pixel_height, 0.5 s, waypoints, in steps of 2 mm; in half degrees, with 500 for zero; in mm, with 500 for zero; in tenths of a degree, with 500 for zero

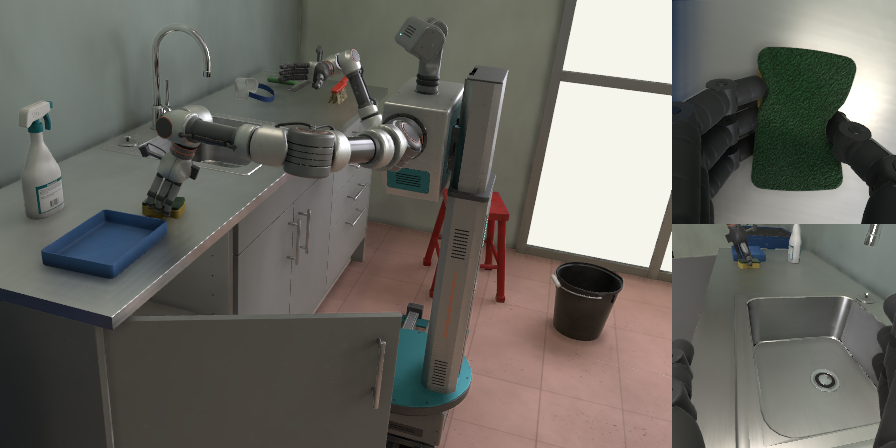R -92 542 2359, -52 7 -85, -85 -15 50, 126, tips 0 -75 145, 23 74 147, 0 74 147, -23 74 147. L -387 689 1551, -34 94 6, 15 0 99, 41, tips 0 36 145, 23 -22 147, 0 -22 148, -23 -22 147. Base. Camera 1629, 3 42 91, 100 -7 0

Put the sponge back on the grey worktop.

R299078544 L162202470500500500540t500515499i500472499m500472498r500472499 B500500500
